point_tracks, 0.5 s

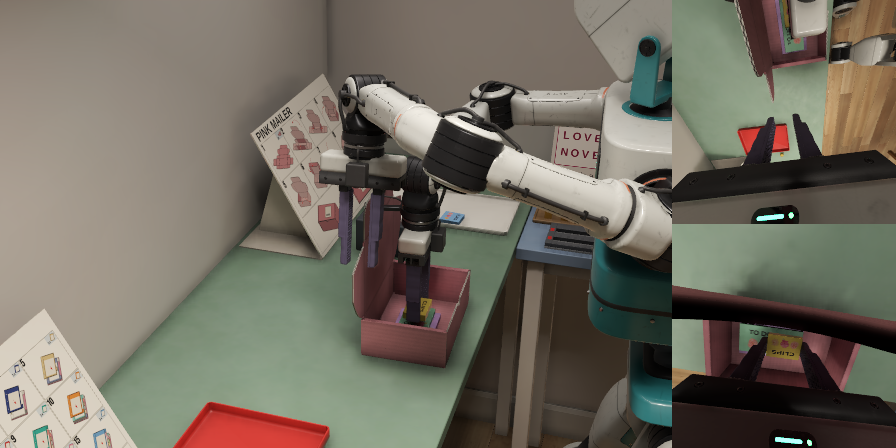R 149 149 1783, 1 90 44, 29 -43 86, 60. L 37 53 1551, -4 97 25, 96 11 -27, 33. Base. Camera 969, -1 -90 -44
0: (418.1, 246.2, 1.729)
1: (411.8, 315.3, 1.749)
2: (421.2, 293.6, 1.817)
10: (361.5, 182.4, 1.521)
11: (374.3, 258.1, 1.544)
12: (342.3, 254.2, 1.558)
base: (0.000, 0.000, 0.000)

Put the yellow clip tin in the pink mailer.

0: (418.5, 250.2, 1.733)
1: (410.8, 321.2, 1.746)
2: (422.0, 295.3, 1.827)
